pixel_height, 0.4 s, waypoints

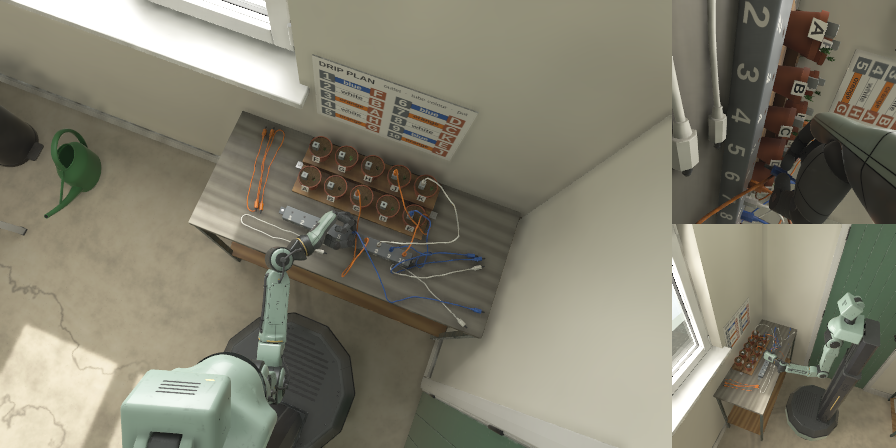R 57 1440 337, 93 36 -11, 15 -10 98, 0, tips 24 41 129, 25 67 131, 8 54 76, -13 52 67. Base. Camera 1519, 0 97 24, 100 0 0

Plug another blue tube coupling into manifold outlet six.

R357233062500500500501t500504498i501496498m500500500r500500500 B500500500
